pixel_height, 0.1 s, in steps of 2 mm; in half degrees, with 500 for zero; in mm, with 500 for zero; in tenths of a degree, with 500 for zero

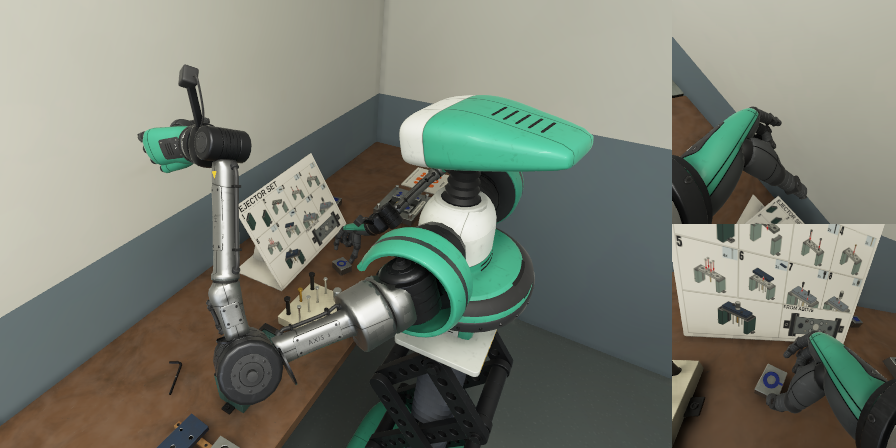R 27 877 1083, -32 93 -20, -59 -3 81, 44, tips 15 7 124, 15 87 125, 6 44 74, -10 41 66, -21 40 59. L -302 310 744, -17 21 96, 96 -18 21, 72, tips 15 12 123, 16 -106 124, 6 -43 75, -10 -40 66, -21 -39 60. Base. Camera 1789, 0 57 82, 100 0 0

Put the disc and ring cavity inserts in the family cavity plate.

R342254455499501501501t500500500i500500500m500500500r500500500l500500500 L173129740500500500499t500500500i500500500m500500500r500500500l500500500 B500500500
